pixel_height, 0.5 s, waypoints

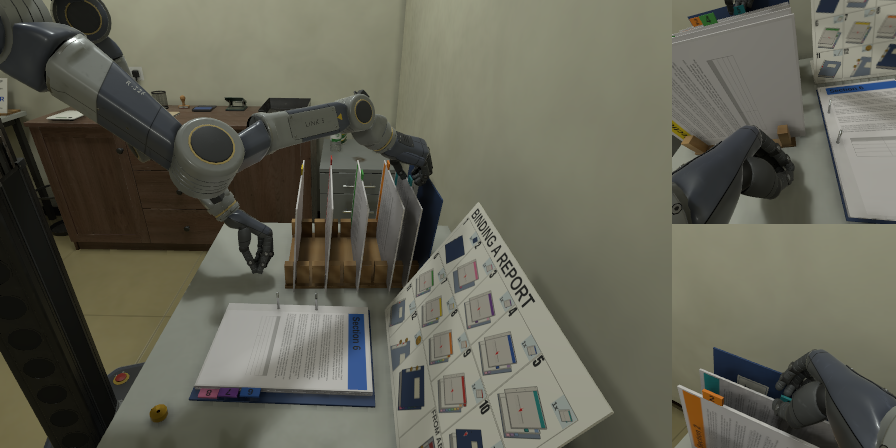R 173 323 845, 15 89 43, 98 -18 2, 11, tips 15 34 124, 21 60 125, 4 60 125, -12 59 122, -28 61 110. L -174 511 730, 4 92 -39, -94 -10 -34, 0, tips 15 -42 124, 22 -51 126, 4 -49 125, -12 -51 122, -28 -53 109. Base. Camera 561, 0 48 88, 100 -1 0

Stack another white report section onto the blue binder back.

R404182213500500500489t503525490i499487496m501493497r500497500l500497500 L256266050500500500501t501497500i500502499m500500500r500500500l500500500 B500500500
